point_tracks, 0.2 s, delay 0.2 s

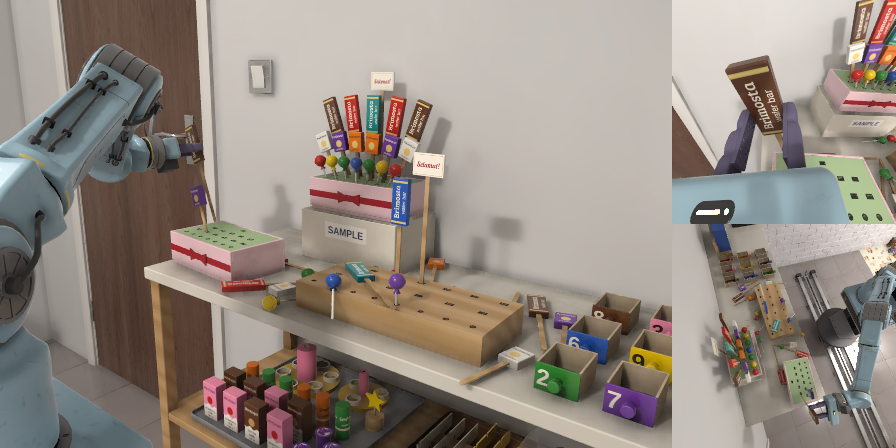R -304 -165 1247, 70 -18 69, 67 -17 -72, 31. Base. Camera 391, 1 -97 -25
0: (143.3, 151.9, 1.164)
1: (189.2, 150.0, 1.266)
2: (200.7, 143.7, 1.229)
base: (0.000, 0.000, 0.000)

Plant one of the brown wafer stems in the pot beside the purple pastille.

0: (142.5, 159.0, 1.163)
1: (189.0, 156.2, 1.262)
2: (199.5, 150.7, 1.229)
